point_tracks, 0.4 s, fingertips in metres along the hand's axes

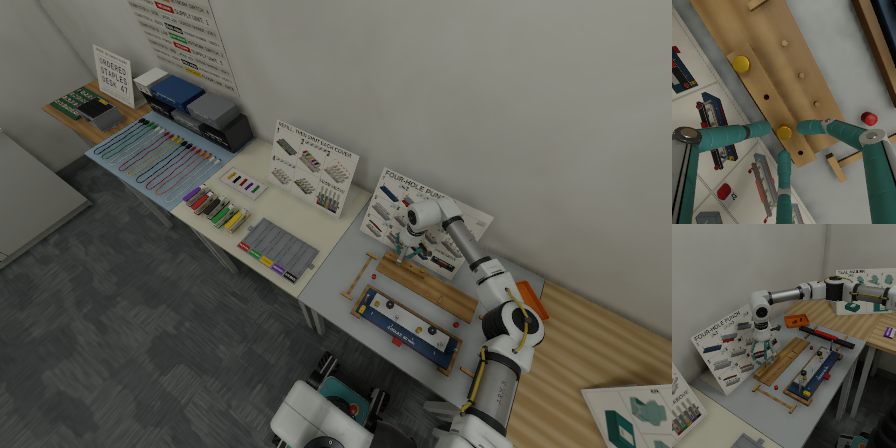R 260 125 1068, 0 53 85, -100 -5 3, 32, tips 0 -23 199, 19 12 200, -19 11 200. Base. Camera 1042, 0 -53 -85
0: (408.8, 240.5, 0.966)
1: (408.6, 255.6, 1.067)
2: (395.1, 254.9, 1.069)
3 thumb: (0.000, -0.023, 0.199)
4 index: (0.019, 0.012, 0.200)
5 middle: (-0.019, 0.011, 0.200)
base: (0.000, 0.000, 0.000)

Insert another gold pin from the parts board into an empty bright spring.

0: (407.8, 243.1, 0.982)
1: (407.6, 257.7, 1.083)
2: (394.3, 257.0, 1.085)
3 thumb: (0.000, -0.022, 0.199)
5 middle: (-0.019, 0.012, 0.200)
